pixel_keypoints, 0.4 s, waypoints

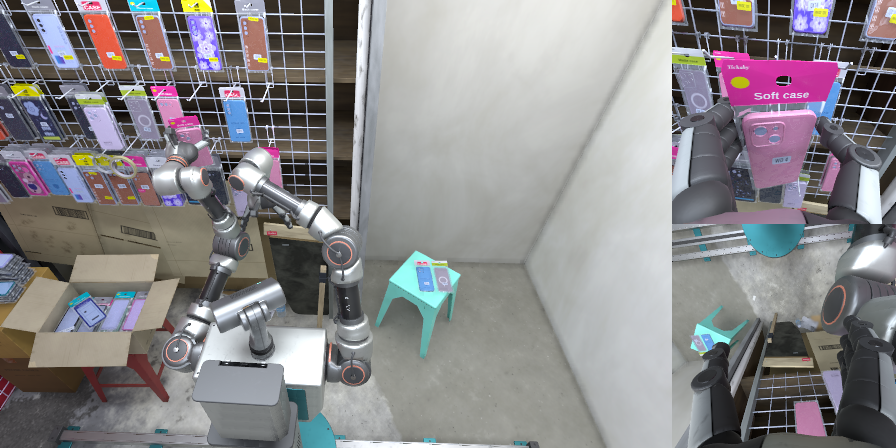R -227 -1 1218, 0 73 68, -100 -4 4, 126, tips 0 -75 145, 23 74 147, 0 74 147, -23 74 147. L -461 -288 1184, -1 -73 68, 100 -1 1, 69, tips 0 46 145, 23 -41 146, 0 -41 146, -23 -41 147. Base. Camera 1995, 0 -73 -68

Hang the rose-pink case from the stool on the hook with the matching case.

R426455500 L298396512323366516300366515t500488499i500506500m500505500r500505500
